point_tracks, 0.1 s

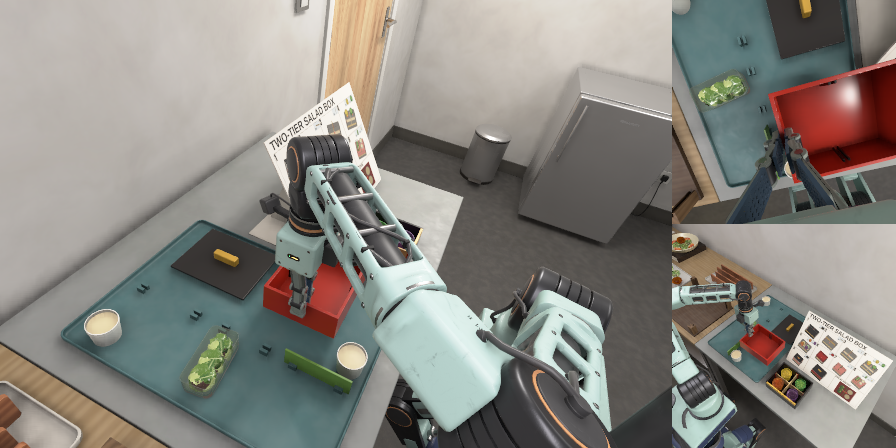R -60 135 675, -13 76 64, 40 -55 73, 5. Base. Camera 663, 12 -76 -64
0: (306.2, 252.1, 0.598)
1: (296.5, 307.5, 0.665)
2: (303.3, 297.1, 0.684)
base: (0.000, 0.000, 0.000)

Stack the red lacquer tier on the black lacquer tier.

0: (328.9, 238.9, 0.601)
1: (317.9, 294.4, 0.670)
2: (322.9, 286.5, 0.685)
